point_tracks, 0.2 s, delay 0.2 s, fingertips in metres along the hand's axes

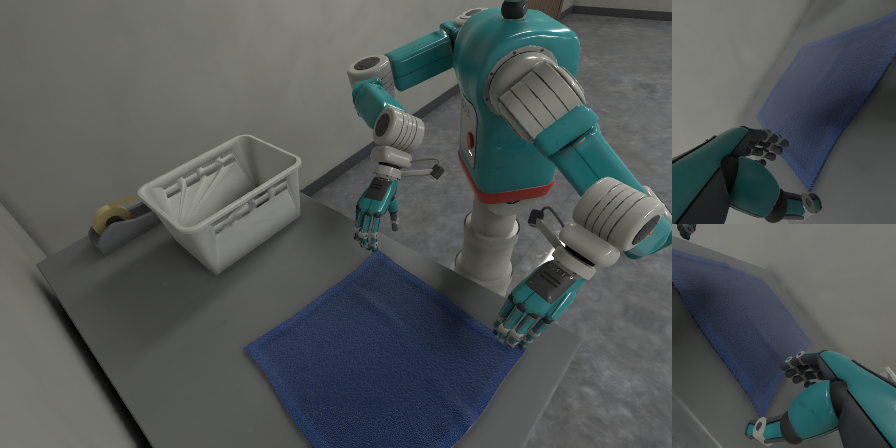R 75 19 620, 16 84 51, -64 49 -60, 52, tips 10 0 82, 14 62 82, 3 62 83, -8 62 80, -19 62 71. L 221 118 480, 3 74 67, 85 -37 37, 49, tips 10 -1 82, 14 -60 83, 2 -60 82, -8 -61 80, -18 -59 72. Camera 476, -11 -75 -65
0: (374.3, 165.0, 0.559)
1: (395.3, 223.9, 0.641)
2: (369.6, 246.8, 0.599)
3 thumb: (0.010, 0.000, 0.082)
4 index: (0.014, 0.062, 0.082)
5 middle: (0.003, 0.062, 0.083)
6 ring: (-0.008, 0.062, 0.080)
7 little: (-0.019, 0.062, 0.071)
10: (549.7, 251.7, 0.399)
11: (535.2, 306.8, 0.493)
12: (496.5, 332.7, 0.467)
13 thumb: (0.010, -0.001, 0.082)
14 index: (0.014, -0.060, 0.083)
15 middle: (0.002, -0.060, 0.082)
16 ring: (-0.008, -0.061, 0.080)
17 little: (-0.018, -0.059, 0.072)

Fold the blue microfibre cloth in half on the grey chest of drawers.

0: (374.6, 164.0, 0.560)
1: (395.4, 222.9, 0.643)
2: (369.7, 245.8, 0.600)
6 ring: (-0.008, 0.063, 0.080)
7 little: (-0.019, 0.063, 0.070)
10: (546.2, 251.4, 0.401)
11: (532.4, 306.4, 0.494)
12: (493.8, 332.1, 0.469)
17 little: (-0.018, -0.060, 0.072)
